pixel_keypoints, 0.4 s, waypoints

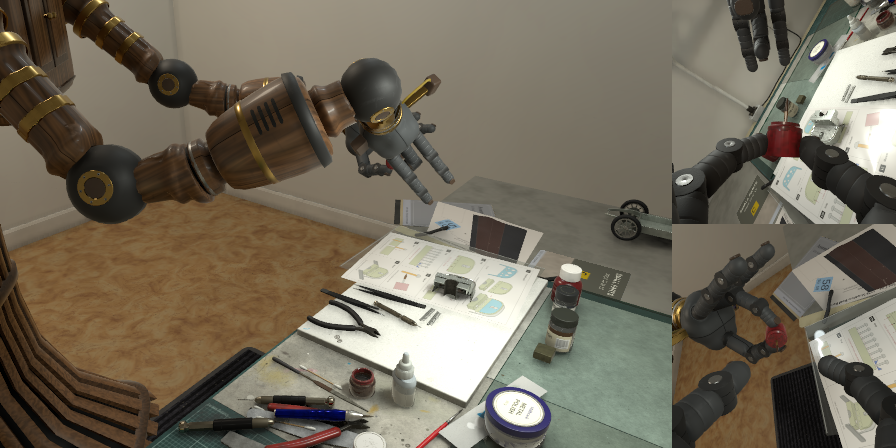R 95 -125 912, 23 16 96, 64 71 -27, 47, tips 0 -33 145, 23 101 130, 0 32 147, -23 102 129. L 101 -114 1020, 41 56 -72, -60 76 25, 18, tips 0 18 144, 23 -87 141, 0 -17 146, -23 -87 141. Camera 1239, 2 -91 -42

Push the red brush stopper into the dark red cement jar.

R543293422541327434572371425t500500500i500501499m500500500r500499501 L527350493552404494557389493t500476489i500500500m500535481r500500500
